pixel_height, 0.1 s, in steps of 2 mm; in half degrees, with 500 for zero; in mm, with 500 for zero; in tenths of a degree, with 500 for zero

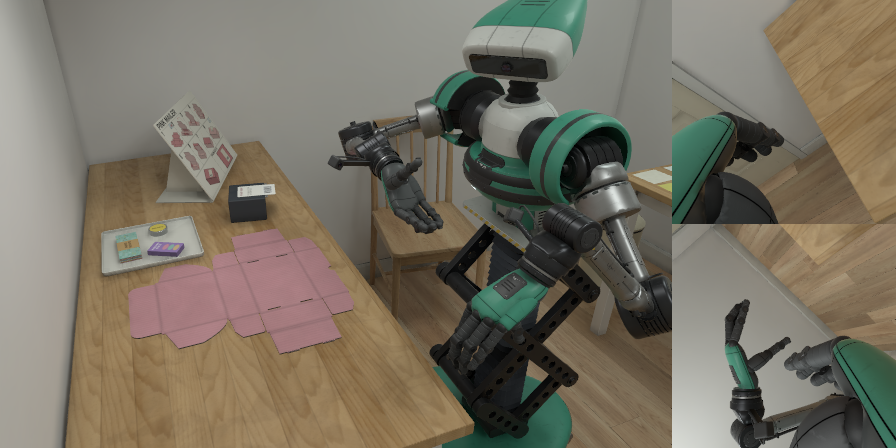R 145 416 879, 39 -41 -82, 13 91 -40, 96, tips 15 -12 123, 21 106 124, 4 106 125, -13 107 122, -28 104 102. L 221 564 641, 0 100 0, 94 0 35, 96, tips 15 12 123, 21 -106 124, 4 -106 125, -13 -107 122, -28 -104 102. Base. Camera 1605, -1 47 88, 100 2 0

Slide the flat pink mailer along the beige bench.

R379164623478520430500t500500500i500500500m500500500r500500500l500500500 L486345520 B500500500
